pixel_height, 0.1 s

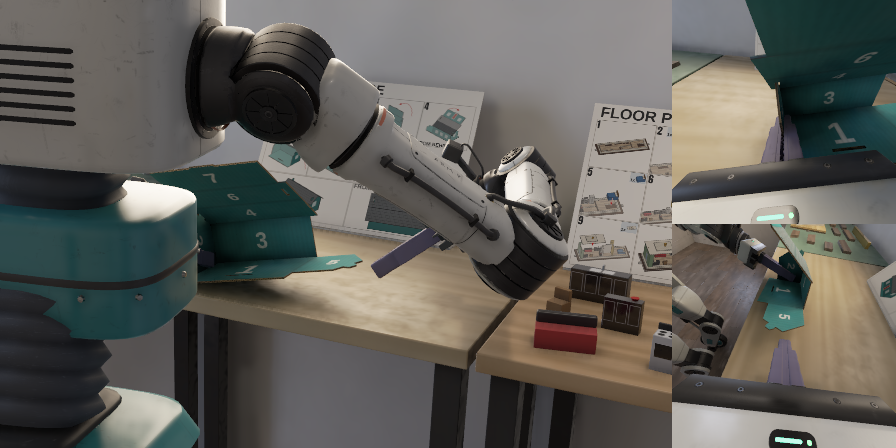R 85 443 1338, -71 64 29, 38 0 92, 0. L -195 481 1456, 44 37 82, 90 -23 -37, 2. Base. Camera 501, 1 27 96, 100 -4 0

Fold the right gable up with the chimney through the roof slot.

R368274042500500499500 L203259020502500503498 B500500500
